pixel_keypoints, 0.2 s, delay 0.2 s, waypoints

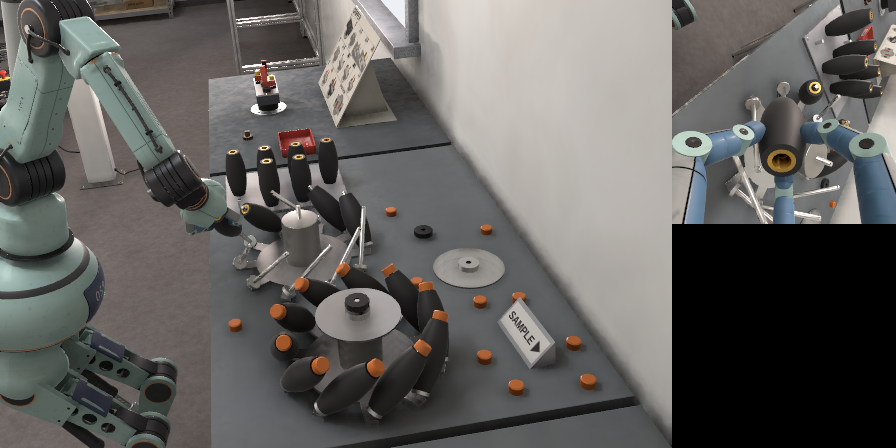R -234 -15 1478, 16 24 96, 75 -66 4, 36, tips 0 -27 146, 21 12 145, -23 13 145. Base. Camera 895, -7 -86 -51

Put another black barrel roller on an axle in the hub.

R377478549388510545402490545t500519492i480488489m521485488
